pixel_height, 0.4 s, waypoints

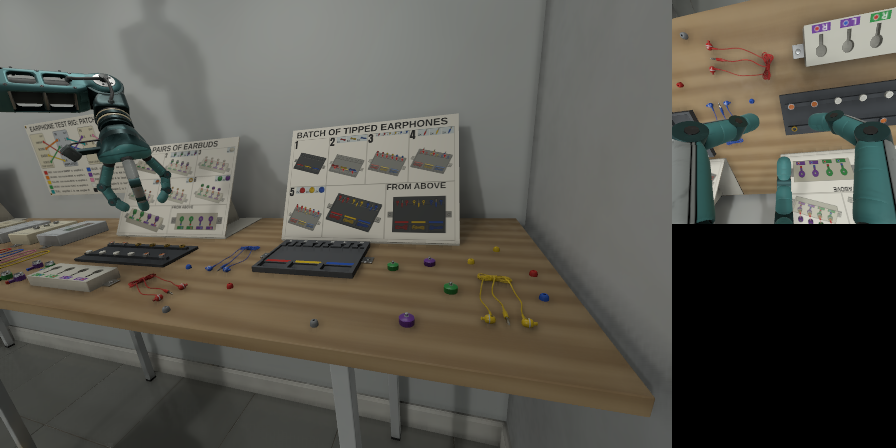R -425 109 627, 6 100 1, -55 3 84, 64, tips 0 -41 147, 35 20 147, -35 20 147. Base. Camera 255, -3 30 95, 100 10 0

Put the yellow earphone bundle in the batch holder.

R143203145500500500501t500500499i500501499m500500499 B500500361
